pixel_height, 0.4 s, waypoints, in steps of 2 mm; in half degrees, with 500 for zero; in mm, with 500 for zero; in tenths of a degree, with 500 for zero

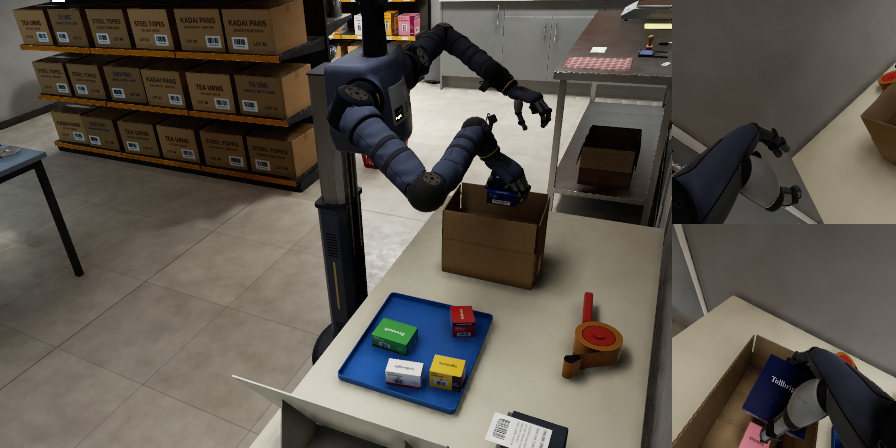R 425 760 1460, 1 96 29, 86 14 -48, 85, tips 15 -5 125, 21 94 126, 4 95 126, -13 95 122, -28 103 103. L 581 674 1733, 25 94 -23, -71 34 62, 50, tips 15 -14 125, 24 -79 125, 6 -79 125, -10 -40 66, -21 -39 60. Base. Camera 1786, -4 49 87, 100 9 0

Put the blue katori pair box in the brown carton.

R510186513501499500484t499525503i499484501m500491500r501493501l500500500 L533124556500500500501t500500500i500500500l500500500 B500500500
